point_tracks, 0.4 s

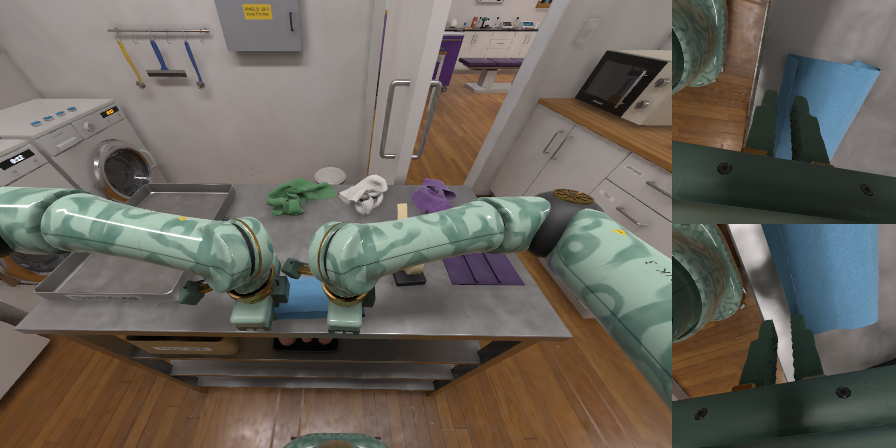R 15 167 427, 1 62 78, 6 -78 62, 14. L -122 163 429, -1 62 78, -1 -78 62, 14. Base. Head 0 45. Camera 477, 0 -71 -71
0: (344.7, 285.1, 0.333)
1: (342.6, 320.1, 0.416)
2: (343.2, 301.8, 0.438)
10: (253.9, 282.3, 0.335)
11: (272.7, 299.6, 0.439)
12: (269.8, 317.6, 0.418)
base: (0.000, 0.000, 0.000)
head: (0.000, 0.786)

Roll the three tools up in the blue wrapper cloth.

0: (344.5, 278.0, 0.330)
1: (342.4, 316.7, 0.410)
2: (343.4, 298.6, 0.432)
10: (252.4, 275.4, 0.332)
11: (271.5, 296.3, 0.435)
12: (268.3, 314.2, 0.413)
head: (-0.001, 0.786)
